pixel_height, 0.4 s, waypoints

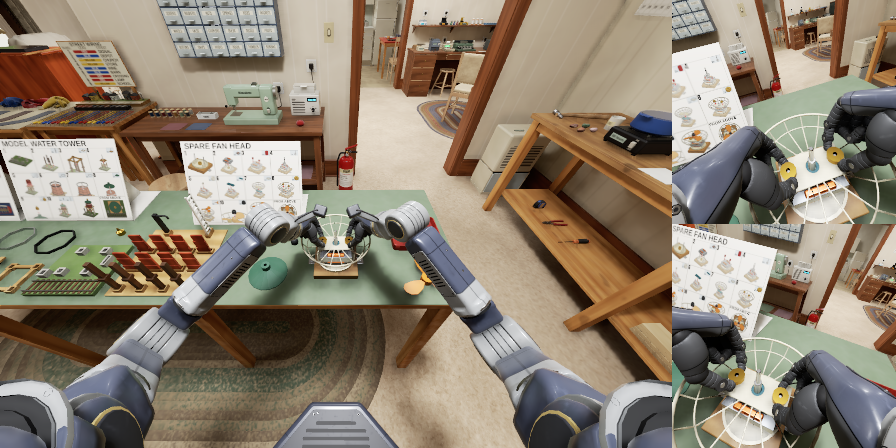R 38 502 438, -42 91 -2, -4 0 100, 8, tips 14 30 124, 17 63 125, 7 44 67, -10 40 60, -21 40 54. L -46 502 438, 42 91 2, 6 0 -100, 8, tips 18 -31 124, 15 -64 125, 7 -44 66, -10 -40 59, -21 -40 53. Base. Head 0 45. Camera 609, 0 71 71, 100 1 0

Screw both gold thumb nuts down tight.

R348239107500534500492t506519495i502480493m500501496r500501497l500501497 L321239107499535499492t499479492i504524491m500499497r500499498l500499498 B500500500 E499500
